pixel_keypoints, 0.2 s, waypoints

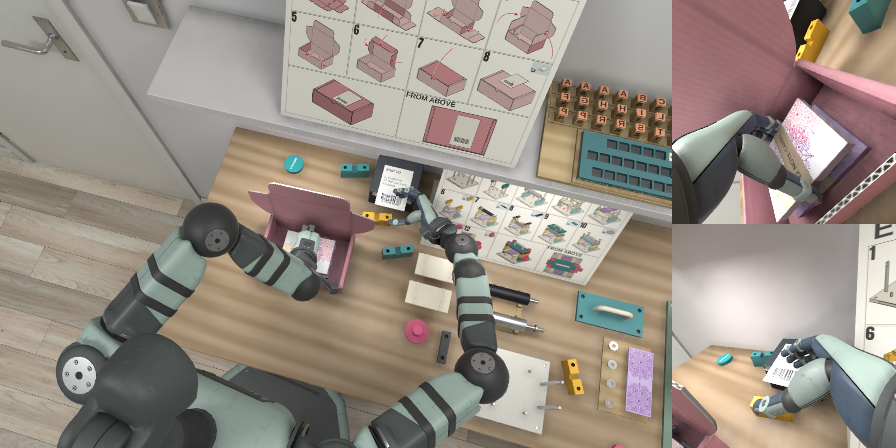R 142 -41 1166, -84 -2 55, 25 -91 34, 68, tips 13 -1 104, 18 80 106, 3 80 105, -11 80 102. L -69 68 1206, -16 27 95, -24 92 -31, 81, tips 12 13 102, 18 -88 105, 3 -86 106, -10 -85 102. Base. Camera 1980, -1 -35 -94

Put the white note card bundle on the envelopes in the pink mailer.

R605473499554496500561451498t500500501i500500500m500501500r500500500 L478525513467568513477516510t499480504i500509503m500506501r501505501 B500500500
